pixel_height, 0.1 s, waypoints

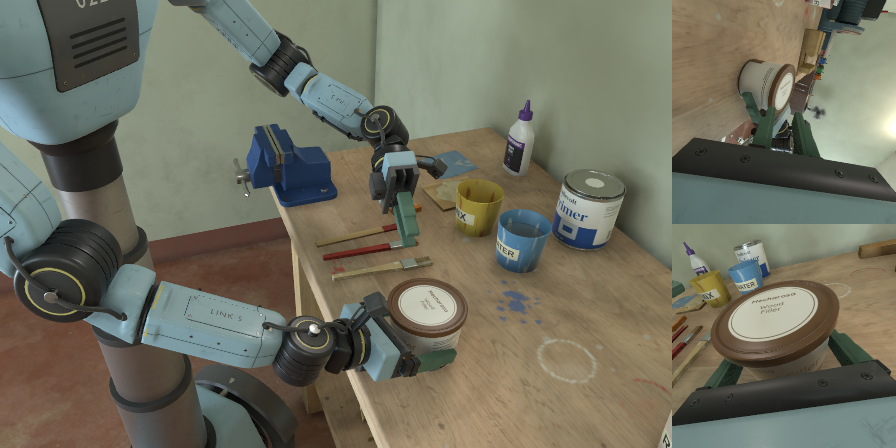R 125 613 582, 84 31 45, 48 0 -88, 103. L 109 512 691, 14 41 -90, 6 -91 -40, 24. Camera 650, -1 58 81, 100 1 0

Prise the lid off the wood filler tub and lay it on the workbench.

R423329038500500500490 L409233139500500500500
